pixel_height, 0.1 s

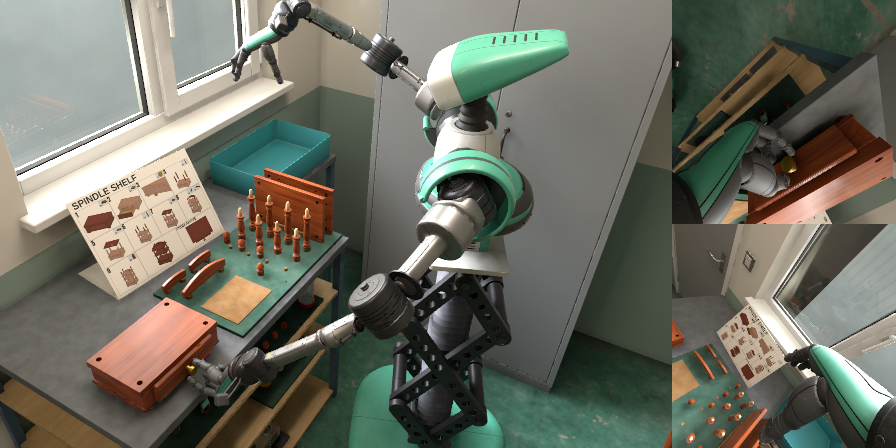R -188 541 1451, 0 100 0, -99 0 14, 96, tips 15 -12 123, 21 106 124, 4 106 125, -13 107 122, -28 104 102. L -299 1063 910, -86 7 51, -6 -100 4, 9, tips 3 -30 124, 28 -63 126, 6 -45 79, -10 -40 70, -21 -39 62. Base. Camera 1112, 2 57 82, 100 -3 0

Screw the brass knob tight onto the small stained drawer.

R257077570 L194371049500500500507t515505500i487495500m500500500r500500500l500500500 B500500500
